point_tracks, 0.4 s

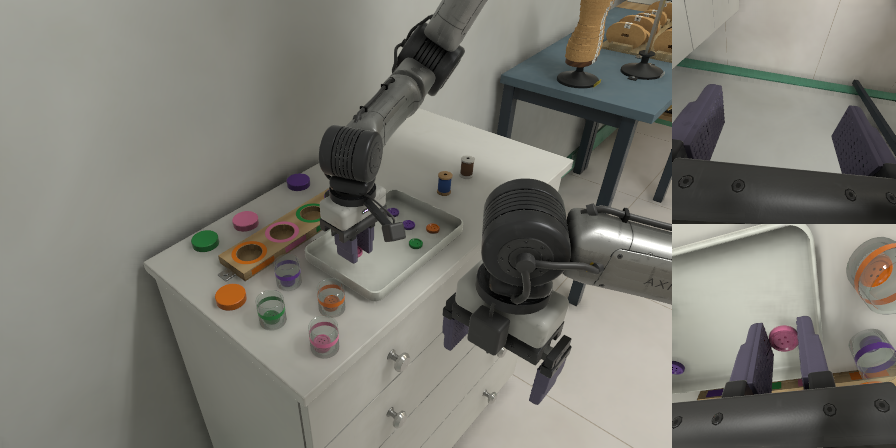R 30 37 868, 5 79 61, -72 45 -53, 24. L 176 144 582, 5 79 61, 72 39 -57, 94. Base. Camera 618, -5 -79 -61
0: (351.5, 183.7, 0.795)
1: (363.3, 239.6, 0.879)
2: (344.2, 252.5, 0.856)
10: (514.1, 274.8, 0.510)
11: (547.0, 386.2, 0.550)
12: (452.8, 329.7, 0.615)
base: (0.000, 0.000, 0.000)

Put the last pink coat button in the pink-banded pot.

0: (331.0, 216.6, 0.716)
1: (345.6, 274.8, 0.800)
2: (325.0, 289.4, 0.778)
10: (514.0, 274.8, 0.509)
11: (546.9, 386.3, 0.549)
12: (452.6, 329.6, 0.615)
